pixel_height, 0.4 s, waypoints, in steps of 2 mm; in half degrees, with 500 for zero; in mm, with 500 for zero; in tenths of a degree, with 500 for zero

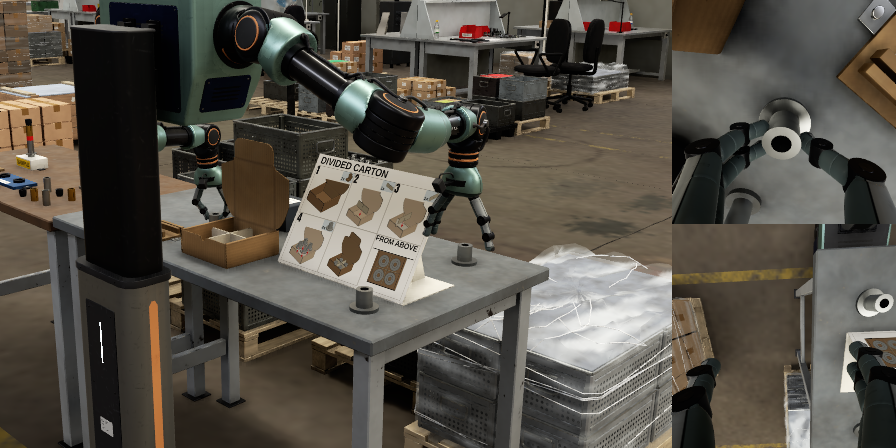R 257 519 1729, 0 100 0, -72 0 70, 126, tips 0 -75 146, 12 74 147, -12 74 147. L -339 681 2452, 9 99 9, -98 7 18, 29, tips 0 23 145, 12 -23 146, -12 -23 146. Base. Camera 1548, 0 28 96, 100 -1 0

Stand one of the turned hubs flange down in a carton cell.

R458235514 L207190468500501500485t500483494i500513496m500513496 B500500500
